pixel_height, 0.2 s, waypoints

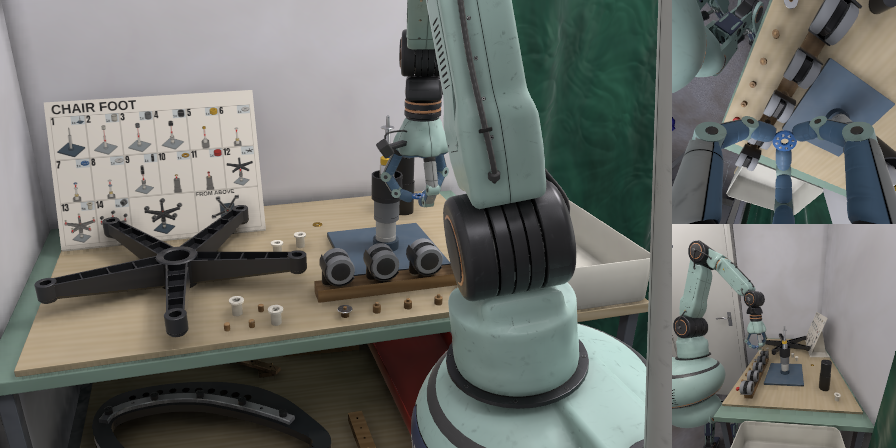R 138 408 1021, 0 100 -1, -22 1 98, 20, tips 0 -18 132, 16 9 132, -14 8 132. Base. Camera 581, -1 40 92, 100 2 0

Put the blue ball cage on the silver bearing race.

R412175209501500500485t500502498i495497497m505499497 B501500500
